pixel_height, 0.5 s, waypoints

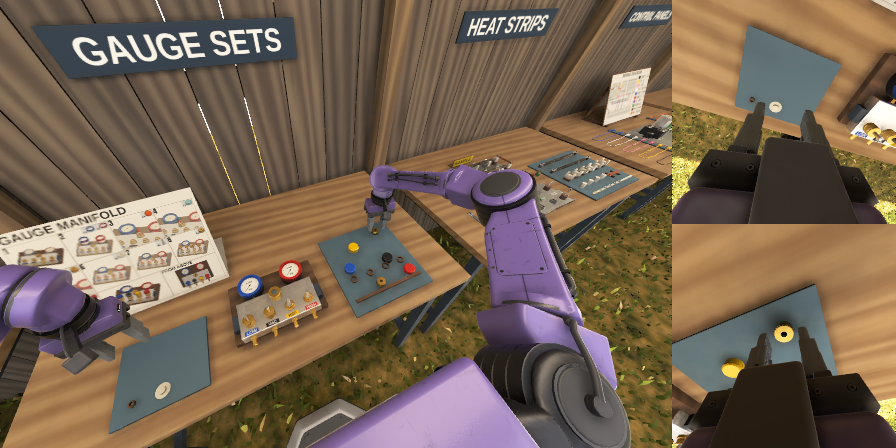R 149 605 576, 0 100 0, 97 0 24, 39. L -430 501 144, 0 100 0, 82 0 57, 50. Base. Camera 644, 0 72 69, 100 0 0

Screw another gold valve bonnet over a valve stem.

R374228018 L125342143 B500500500
